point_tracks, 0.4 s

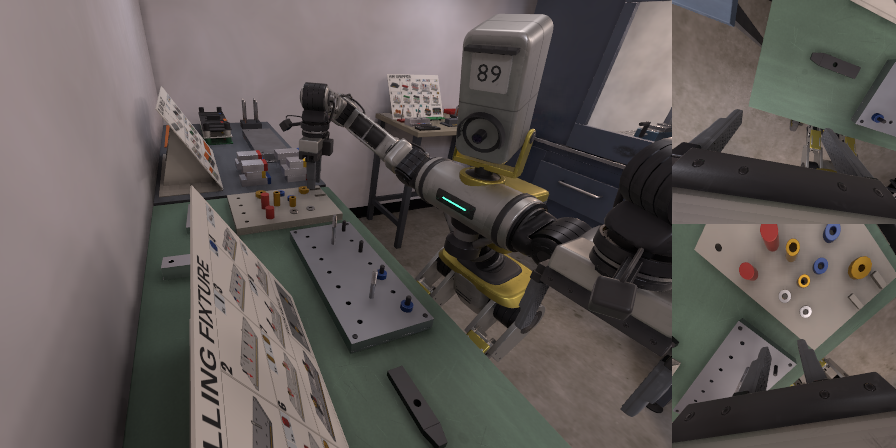R -58 -114 863, -5 87 50, 23 -47 85, 38. L 266 147 367, -6 86 50, -47 -47 75, 110. Base. Camera 449, 6 -86 -50
0: (313.9, 134.3, 0.804)
1: (309.6, 184.0, 0.839)
2: (315.9, 176.1, 0.888)
10: (626.9, 269.1, 0.307)
11: (520.9, 314.9, 0.416)
12: (640.5, 405.5, 0.318)
base: (0.000, 0.000, 0.000)

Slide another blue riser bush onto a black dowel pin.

0: (297.1, 127.3, 0.869)
1: (290.8, 173.0, 0.906)
2: (302.8, 167.3, 0.950)
10: (626.6, 268.7, 0.307)
11: (520.7, 314.7, 0.416)
12: (640.3, 405.2, 0.318)
